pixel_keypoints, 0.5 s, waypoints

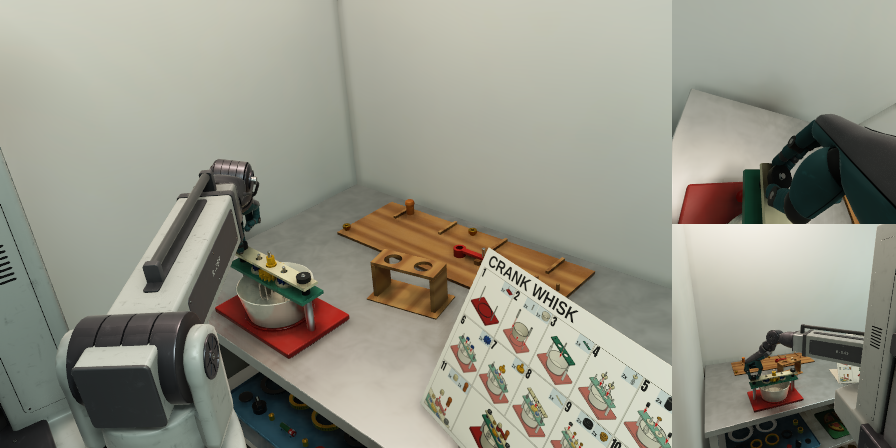R -209 42 1456, 11 88 46, -16 -45 88, 20, tips 15 28 122, 24 61 122, 9 65 123, -8 30 74, -17 31 65. Base. Camera 1701, -11 -88 -47

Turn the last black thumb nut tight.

R393453499400531507407524493t504533484i497482494m497479491r500498493l501499495 B500500500
